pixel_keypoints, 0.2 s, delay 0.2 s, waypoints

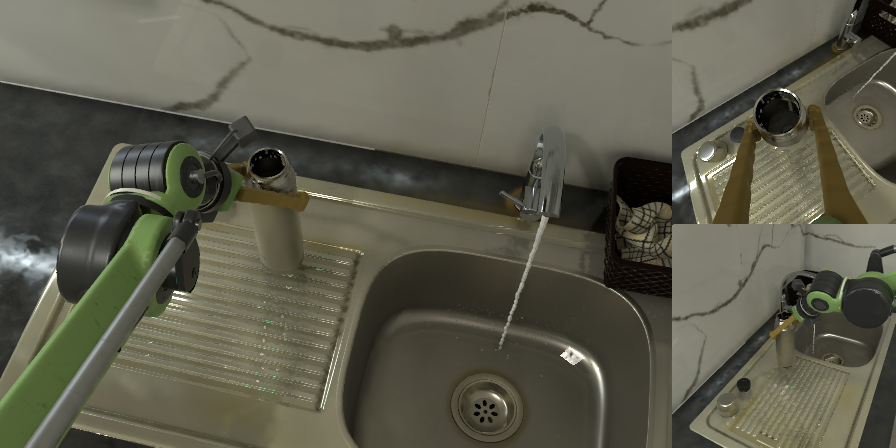R -83 -50 1103, 40 -2 92, 81 48 -34, 70. Camera 1103, -2 -54 -84

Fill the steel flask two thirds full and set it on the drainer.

R370455529400442521432469534
